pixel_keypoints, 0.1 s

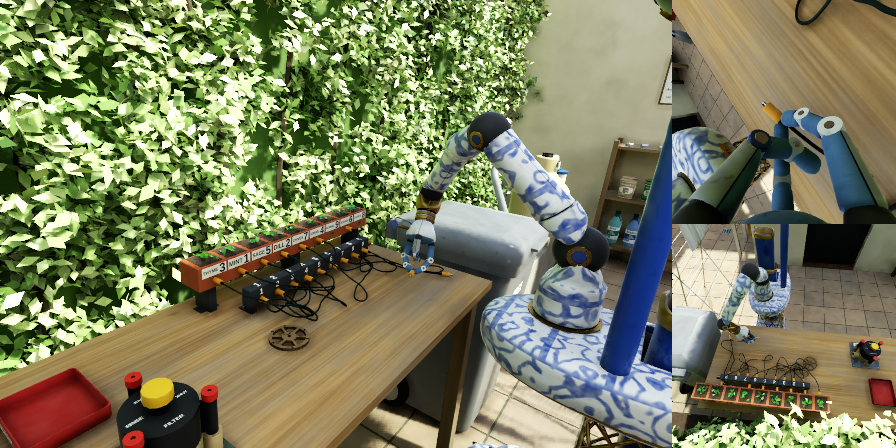R 229 134 1241, -26 94 -23, 32 31 89, 14, tips 0 29 102, 9 0 143, -8 0 144. Base. Camera 602, 4 -95 -32

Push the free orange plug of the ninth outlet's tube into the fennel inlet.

R579501515562552529566557519t500500500i484499491m516498492 B500500500
